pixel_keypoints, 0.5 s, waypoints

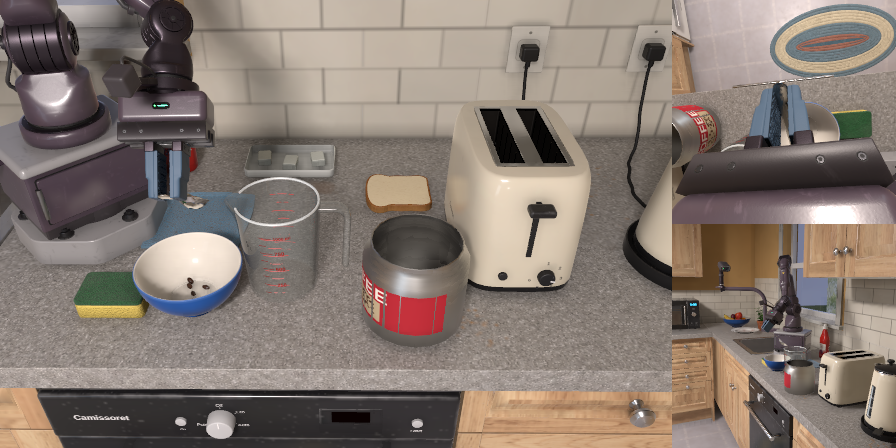R -186 -39 672, 2 100 -5, -100 2 -2, 12. Camera 603, -1 -81 -59

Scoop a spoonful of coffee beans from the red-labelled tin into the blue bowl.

R428254534454403587438408579
